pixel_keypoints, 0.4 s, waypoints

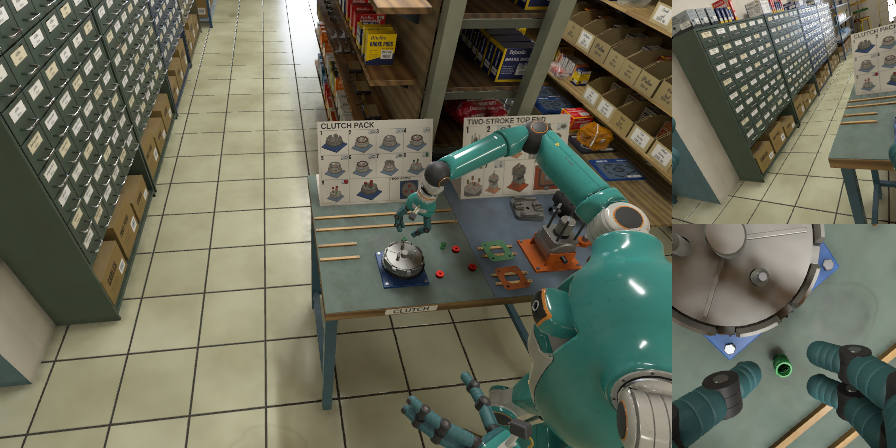R 230 18 1302, -22 67 71, -85 -48 19, 28, tips 0 -23 145, 12 22 147, -12 22 147. L 178 284 684, -56 -54 63, 78 -7 62, 126, tips 0 75 145, 12 -74 147, -12 -74 147. Base. Camera 1011, 4 -72 -70

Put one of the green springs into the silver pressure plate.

R575473544576517537561508544t500500500i500501500m500500500 L662847500 B500500500
